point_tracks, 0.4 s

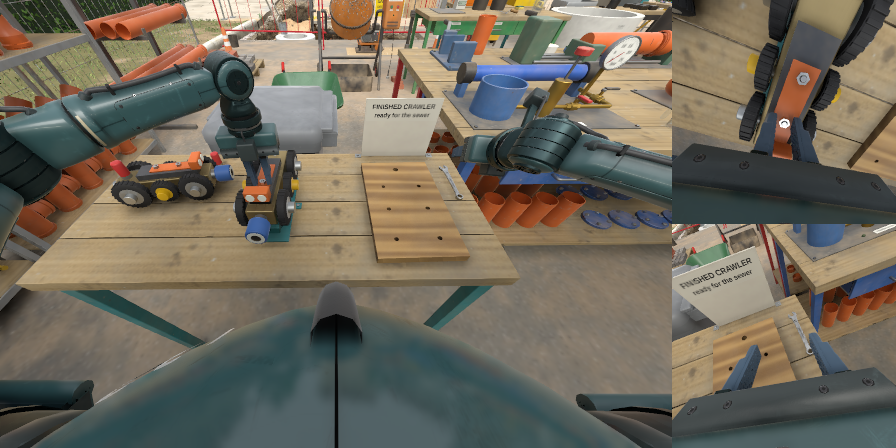R 318 -160 515, 14 -24 96, 99 13 -11, 68. L -174 -106 525, 0 65 76, 99 -10 9, 21. Base. Head 0 50. Camera 1296, 0 -64 -77
0: (503.8, 149.8, 0.400)
1: (453.3, 151.5, 0.520)
2: (493.5, 155.2, 0.511)
10: (244.9, 128.2, 0.433)
11: (269.5, 177.1, 0.526)
12: (251.6, 178.6, 0.523)
base: (0.000, 0.000, 0.000)
head: (0.001, 0.872)

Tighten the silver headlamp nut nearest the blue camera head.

0: (503.8, 149.8, 0.400)
1: (453.3, 151.5, 0.520)
2: (493.5, 155.3, 0.511)
10: (245.2, 128.2, 0.433)
11: (266.2, 173.2, 0.537)
12: (254.5, 182.8, 0.513)
